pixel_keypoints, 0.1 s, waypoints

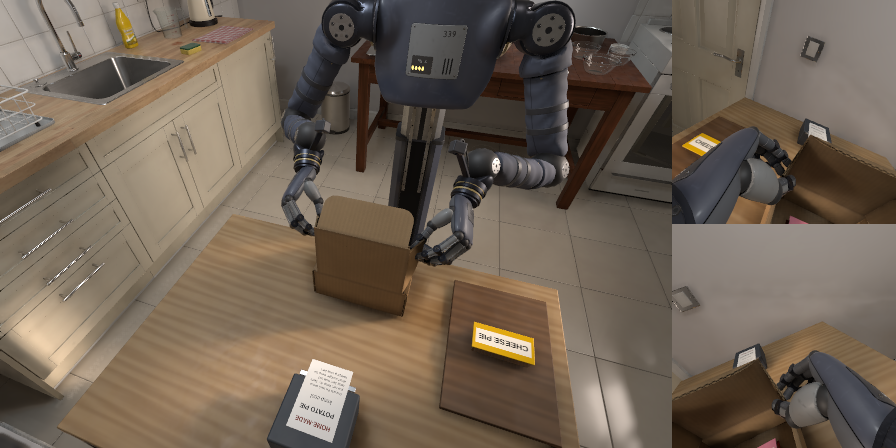R -40 6 743, 50 86 -8, -79 42 -44, 9, tips 16 35 125, 21 62 127, 4 57 125, -12 54 122, -27 53 109. L 165 52 690, -78 57 25, -25 -66 71, 8, tips 15 -36 124, 21 -62 126, 4 -57 125, -12 -55 122, -28 -53 109. Camera 680, -1 -73 -69

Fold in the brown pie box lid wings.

R453437488497491515481511493t499486499i500509498m500511500r500512499l499513501 L631490490573516527577544502t500515499i500491498m500489500r500486500l499484500
